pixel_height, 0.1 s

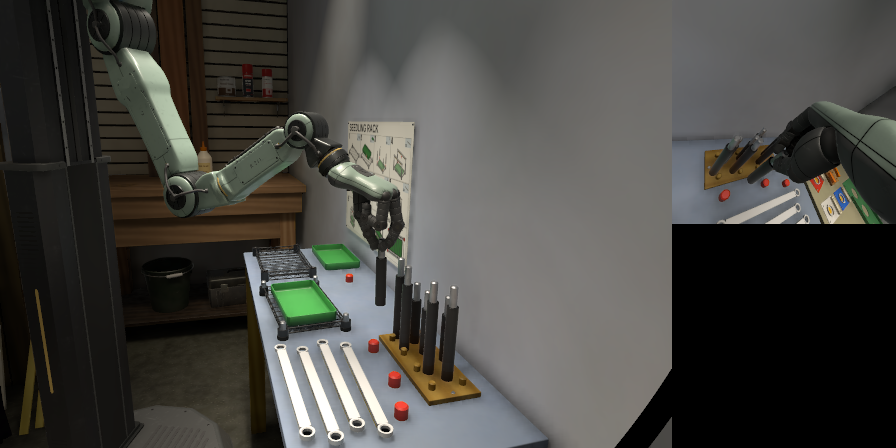R 89 226 814, 13 99 -7, 89 -14 -44, 2, tips 20 46 148, 31 68 150, 9 66 149, -13 51 67. Base. Camera 476, 0 23 97, 100 -2 0

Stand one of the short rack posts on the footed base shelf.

R367236245501501501498t501514495i499493498m500494497r500499501 B500500500
